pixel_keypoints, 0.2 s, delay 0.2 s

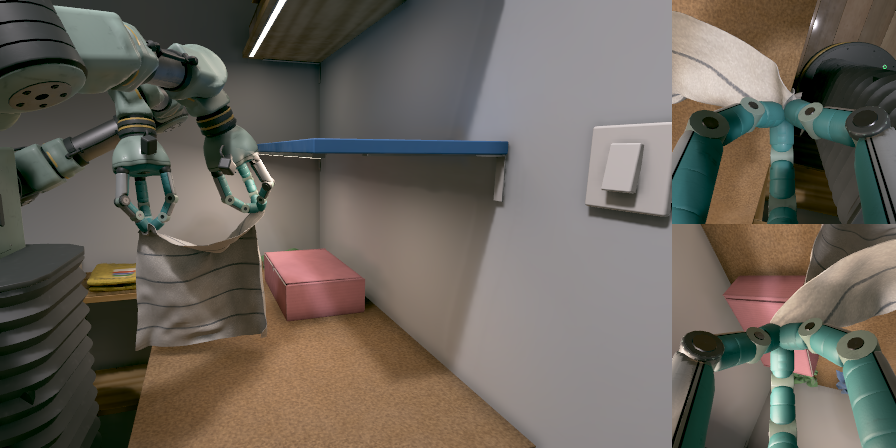R -146 -33 765, 29 82 50, -90 7 42, 0, tips 0 -8 144, 6 0 141, -9 4 143. L -319 1 717, 15 99 -4, -46 3 -89, 0, tips 0 9 143, 5 -5 143, -5 -5 143. Base. Camera 385, 1 -99 -17

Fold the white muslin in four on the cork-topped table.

R392382500426471497413472503t500516491i481492486m523488484 L305397500306500493322499507t500484491i479514483m520513484 B500500500
